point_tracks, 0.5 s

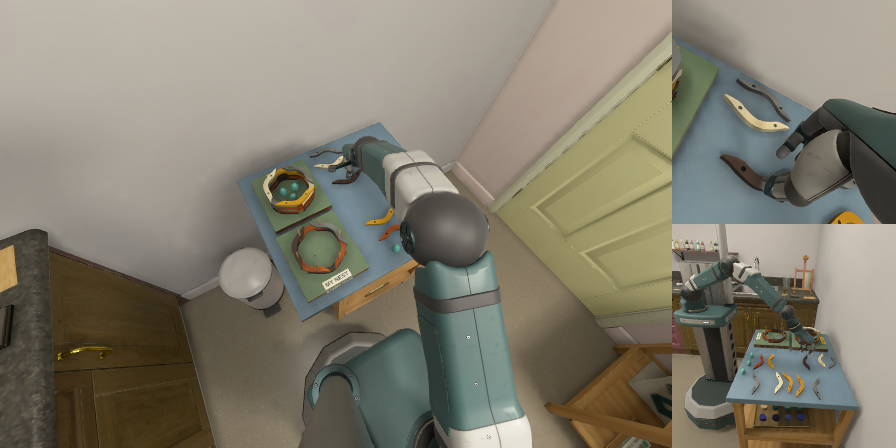R 39 -179 848, -5 46 89, -12 -88 45, 14, tips 15 26 124, 15 67 126, 7 44 74. Base. Head 62 63. Camera 740, 0 -45 -89
0: (350.1, 143.3, 0.742)
1: (347.3, 173.8, 0.840)
2: (345.8, 165.7, 0.856)
3: (0.015, 0.026, 0.124)
4: (0.015, 0.067, 0.126)
5: (0.007, 0.044, 0.074)
base: (0.000, 0.000, 0.000)
head: (1.083, 1.100)

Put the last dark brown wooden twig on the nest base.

0: (349.9, 151.5, 0.772)
1: (347.3, 180.0, 0.871)
2: (345.9, 172.1, 0.886)
4: (0.015, 0.068, 0.126)
